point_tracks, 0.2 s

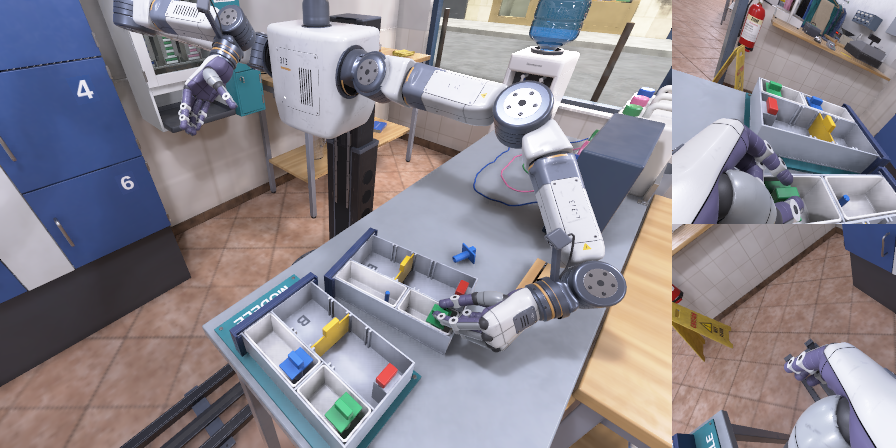R -273 -233 699, 28 92 -26, -93 33 17, 96, tips 15 -12 123, 21 106 124, 4 106 125, -13 107 122, -28 104 102. L 186 149 565, -74 6 67, 55 -51 66, 4, tips 16 -34 124, 16 -61 125, 7 -45 63, -10 -43 56, -22 -42 51. Base. Camera 1424, -1 -78 -62
0: (197.6, 69.0, 0.730)
1: (231.0, 103.2, 0.689)
2: (184.4, 124.4, 0.709)
3: (0.015, -0.012, 0.123)
4: (0.021, 0.106, 0.124)
5: (0.004, 0.106, 0.125)
6: (-0.013, 0.107, 0.122)
7: (-0.028, 0.104, 0.102)
10: (520.4, 318.3, 0.484)
11: (444.9, 304.4, 0.573)
12: (440.3, 314.0, 0.557)
13: (0.016, -0.034, 0.124)
14: (0.016, -0.061, 0.125)
15: (0.007, -0.045, 0.063)
16: (-0.010, -0.043, 0.056)
17: (-0.022, -0.042, 0.051)
base: (0.000, 0.000, 0.000)

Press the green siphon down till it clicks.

0: (197.6, 69.0, 0.731)
1: (231.0, 103.2, 0.689)
2: (184.4, 124.3, 0.709)
10: (522.8, 313.0, 0.478)
11: (446.6, 300.0, 0.568)
12: (441.4, 310.7, 0.550)
13: (0.015, -0.031, 0.124)
14: (0.015, -0.062, 0.125)
15: (0.007, -0.044, 0.069)
16: (-0.010, -0.041, 0.061)
17: (-0.021, -0.040, 0.055)
